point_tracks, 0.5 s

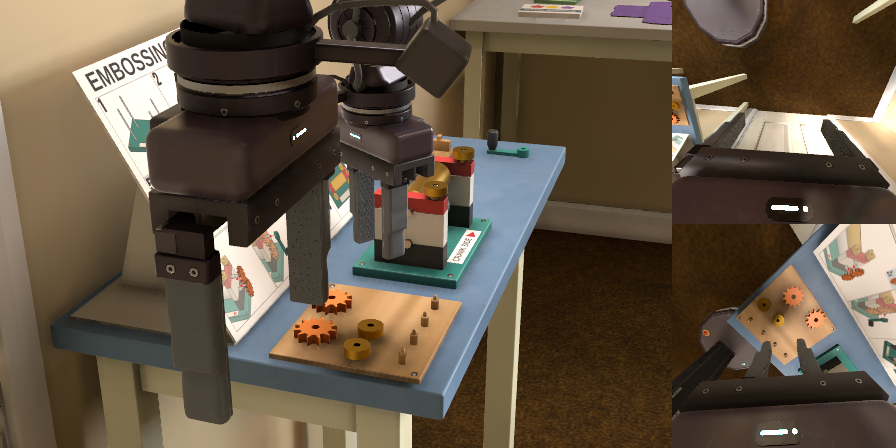R 41 12 943, 3 92 39, -56 -31 77, 36. L -37 54 495, 3 92 39, -36 37 -86, 110. Base. Camera 484, -2 -92 -39
0: (375.8, 115.6, 0.896)
1: (395.3, 245.4, 0.922)
2: (360.3, 226.8, 0.965)
10: (247.7, 99.9, 0.448)
11: (201.4, 399.0, 0.439)
12: (310.9, 276.7, 0.550)
base: (0.000, 0.000, 0.000)

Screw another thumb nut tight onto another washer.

0: (367.2, 172.0, 0.897)
1: (391.5, 298.3, 0.926)
2: (347.7, 281.2, 0.962)
10: (247.6, 100.0, 0.448)
11: (201.1, 398.8, 0.439)
12: (310.5, 276.8, 0.551)
